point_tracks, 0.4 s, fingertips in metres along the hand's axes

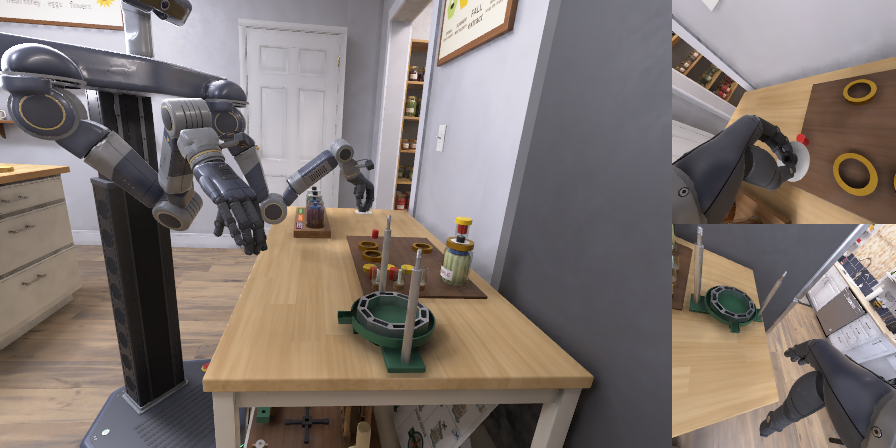R -180 25 582, -6 96 28, 82 20 -53, 96, tips 15 -12 123, 21 106 124, 4 106 125, -13 107 122, -28 104 102. L 101 -61 1173, -4 96 28, -71 17 -69, 12, tips 15 -32 124, 23 -62 125, 6 -57 125, -9 -41 58, -21 -40 52. Base. Camera 406, 5 -96 -28
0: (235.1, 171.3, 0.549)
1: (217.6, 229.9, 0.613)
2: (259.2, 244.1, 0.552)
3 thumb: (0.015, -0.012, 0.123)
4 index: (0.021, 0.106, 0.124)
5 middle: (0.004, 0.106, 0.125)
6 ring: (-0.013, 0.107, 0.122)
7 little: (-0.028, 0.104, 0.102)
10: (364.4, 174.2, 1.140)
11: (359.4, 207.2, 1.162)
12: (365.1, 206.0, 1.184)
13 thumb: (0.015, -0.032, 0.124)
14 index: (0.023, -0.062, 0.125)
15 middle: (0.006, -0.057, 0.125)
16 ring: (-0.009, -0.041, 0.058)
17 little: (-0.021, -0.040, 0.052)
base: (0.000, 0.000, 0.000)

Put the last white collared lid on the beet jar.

10: (340.5, 165.3, 1.176)
11: (336.9, 197.2, 1.203)
12: (340.3, 196.6, 1.217)
13 thumb: (0.016, -0.048, 0.119)
14 index: (0.023, -0.054, 0.123)
15 middle: (0.005, -0.049, 0.121)
16 ring: (-0.010, -0.042, 0.057)
